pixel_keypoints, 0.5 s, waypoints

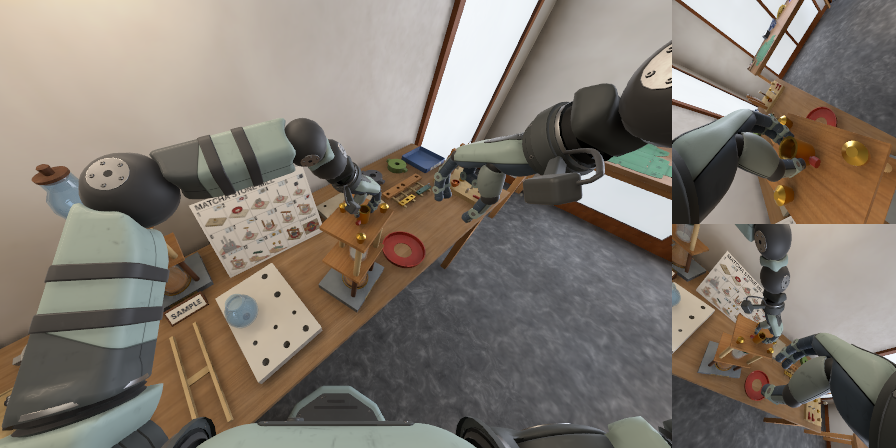R 169 -29 317, 0 65 76, -40 -70 60, 34, tips 13 16 104, 20 63 105, 5 63 105, -8 34 55. L 71 -34 564, -1 64 77, -85 40 -35, 25, tips 13 -18 105, 20 -56 105, 5 -55 105, -8 -36 47. Base. Head 0 49. Camera 781, 0 -66 -75

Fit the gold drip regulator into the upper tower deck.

R665340500630485505606451496t500501500i500500500m500500500r500500499 L533422506522482510532476501t501485496i499507498m500509496r500501501 B500500500
